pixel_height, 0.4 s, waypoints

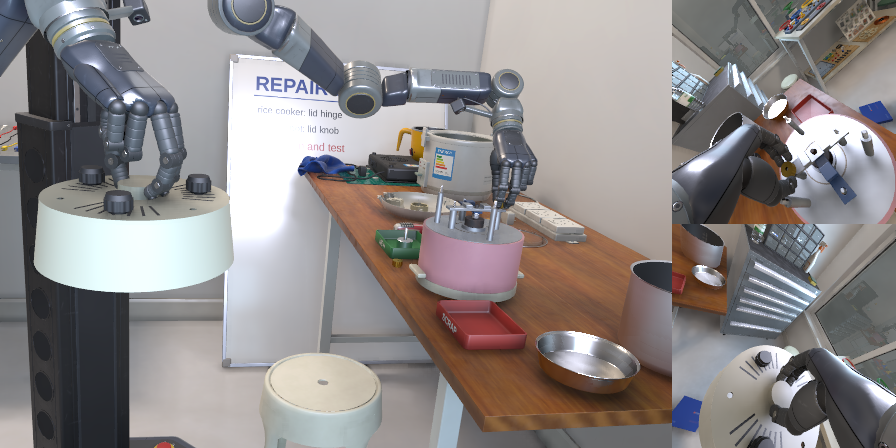R -189 154 632, 0 100 0, 89 0 -45, 32, tips 15 24 124, 24 70 125, 6 71 125, -10 43 56, -22 42 51. L 354 273 1222, 0 100 0, -9 0 100, 20, tips 15 -29 124, 23 -65 126, 6 -64 125, -10 -40 66, -22 -39 60. Base. Camera 460, 2 28 96, 100 -9 0

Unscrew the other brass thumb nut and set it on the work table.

R139179306500500500486t502526492i498486496m500487495r500500500l501499501 L499198187500496500480t501484496i499507498m500507497r500500497l501499496 B500500500
